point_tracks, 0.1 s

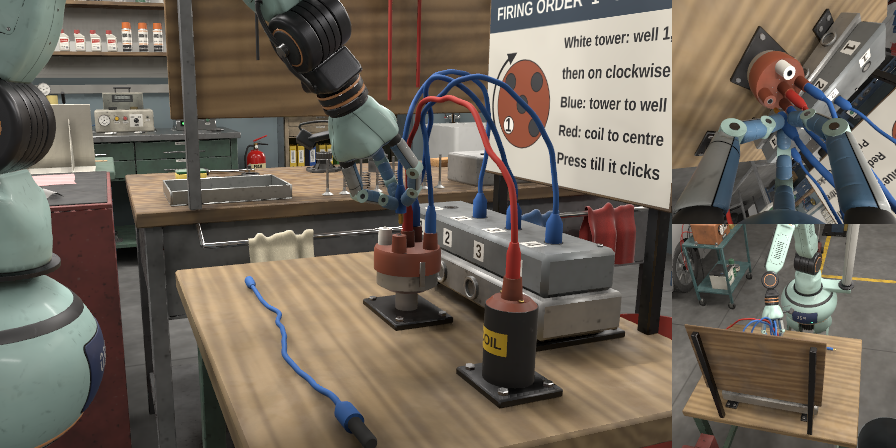R 82 -35 878, 45 76 48, 75 -61 26, 8, tips 0 -8 144, 12 7 145, -12 7 145. Base. Camera 326, -1 -98 -21
0: (357.2, 123.3, 0.821)
1: (387.8, 203.0, 0.875)
2: (402.9, 190.7, 0.882)
3: (0.000, -0.008, 0.144)
4: (0.012, 0.007, 0.145)
5: (-0.012, 0.007, 0.145)
base: (0.000, 0.000, 0.000)

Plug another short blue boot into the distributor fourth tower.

0: (357.0, 128.9, 0.823)
1: (388.3, 207.7, 0.877)
2: (402.3, 196.2, 0.883)
3: (-0.001, 0.000, 0.140)
4: (-0.017, -0.003, 0.125)
5: (0.016, -0.001, 0.127)
